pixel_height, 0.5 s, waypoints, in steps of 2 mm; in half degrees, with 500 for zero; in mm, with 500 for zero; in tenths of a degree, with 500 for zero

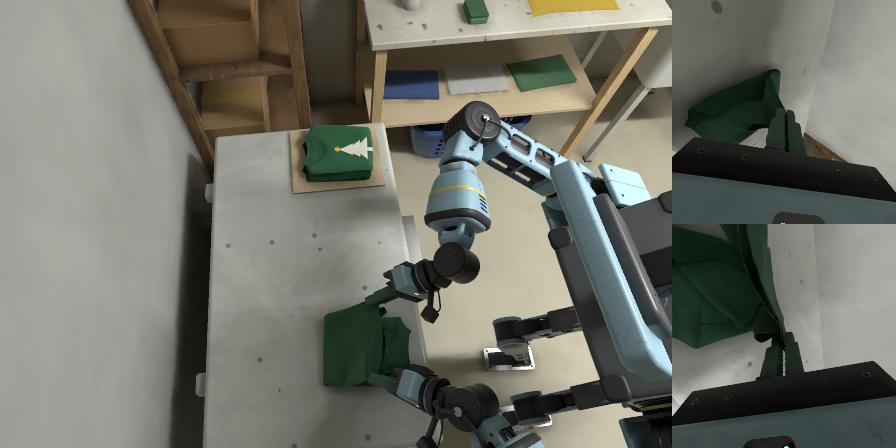R 56 961 328, -76 63 -14, -63 -78 -9, 5. L 57 959 162, -72 62 31, -60 -78 17, 2. Base. Camera 1940, -2 88 48, 100 3 0

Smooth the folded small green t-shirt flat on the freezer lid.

R380303480501500503502 L385381481500500504498 B499500500
